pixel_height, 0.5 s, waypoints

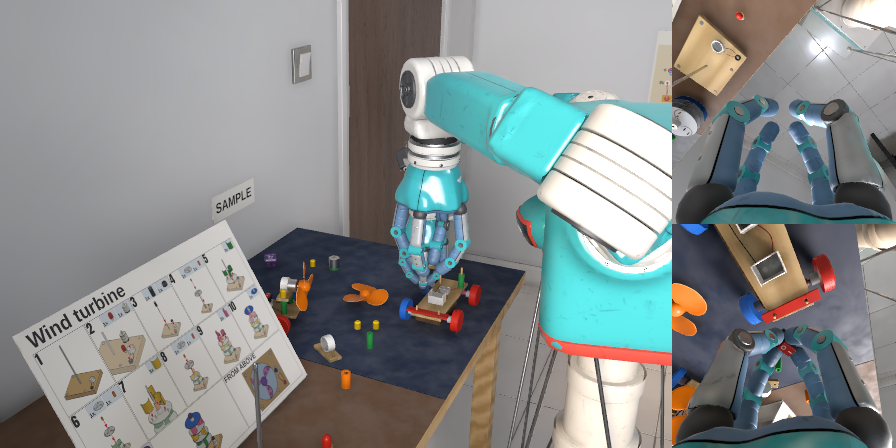R 157 579 1177, 0 100 -1, -14 -1 -99, 14, tips 0 -10 123, 10 0 123, 0 18 123, -12 0 122. L 110 362 781, -1 100 1, 48 0 88, 18, tips 0 16 123, 16 0 124, 0 -16 123, -16 0 124. Base. Camera 689, 0 37 93, 100 1 0

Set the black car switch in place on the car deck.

R433269106501431500486t500509495i487500493m500488494r510500495 L428260327500500500501t500500500i500500500m500500500r500500500 B500500500
